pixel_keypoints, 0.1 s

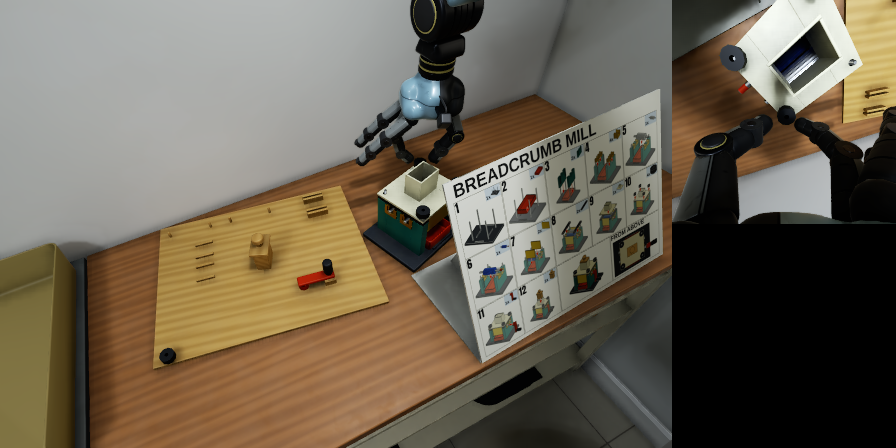R 177 -145 795, 3 67 75, -100 3 2, 29, tips 0 -28 176, 30 125 157, 0 25 178, -30 124 157. Base. Camera 653, -8 -67 -74

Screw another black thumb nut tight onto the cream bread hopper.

R592321490596398492570400489t500501500i500500500m500500501r500500500 B500500500
